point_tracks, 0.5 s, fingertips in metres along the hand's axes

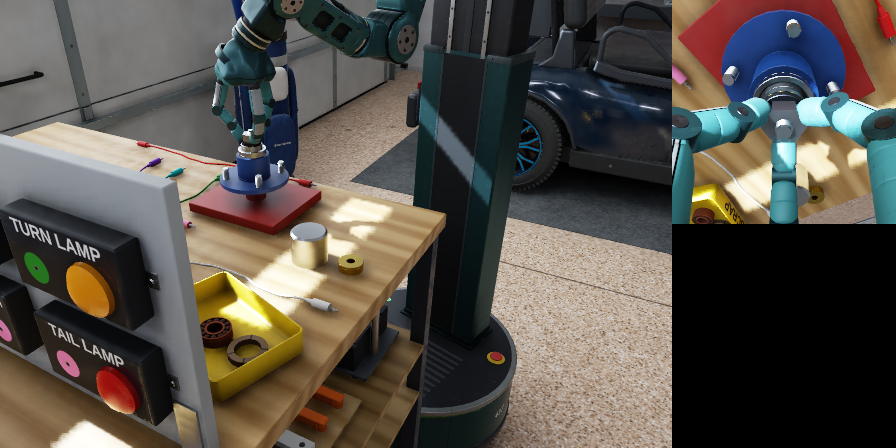R -149 -160 951, 1 87 49, 100 2 -6, 20, tips 0 -19 151, 16 9 150, -16 9 150. Base. Camera 1308, 0 -87 -49
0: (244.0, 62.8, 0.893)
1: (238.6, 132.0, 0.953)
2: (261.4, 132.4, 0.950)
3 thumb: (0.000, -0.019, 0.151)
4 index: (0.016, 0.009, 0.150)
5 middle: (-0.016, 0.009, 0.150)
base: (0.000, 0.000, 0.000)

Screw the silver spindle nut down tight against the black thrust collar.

0: (243.9, 61.8, 0.893)
1: (236.7, 131.1, 0.953)
2: (263.3, 131.5, 0.950)
3 thumb: (0.000, -0.022, 0.151)
4 index: (0.019, 0.012, 0.151)
5 middle: (-0.019, 0.011, 0.151)
